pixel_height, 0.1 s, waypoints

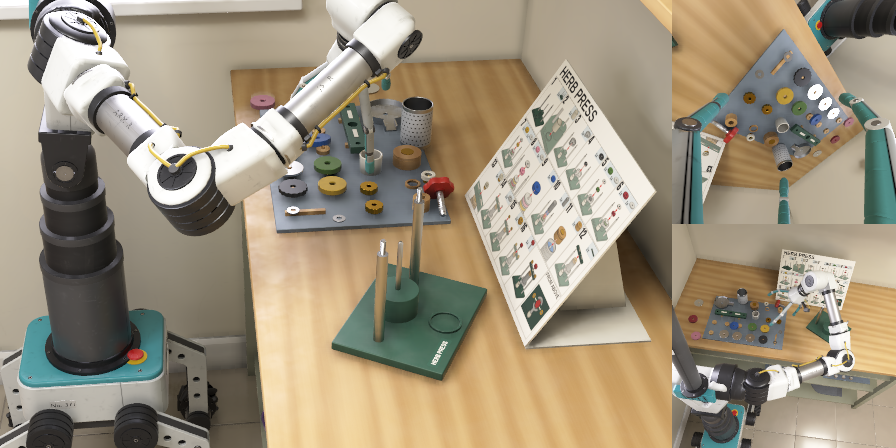R 36 841 1586, -3 89 46, -35 -44 83, 175, tips 0 -96 200, 83 48 200, -83 48 200. Base. Camera 1025, 1 55 83, 100 -2 0

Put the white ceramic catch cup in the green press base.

R356105179491486498500 B500499500
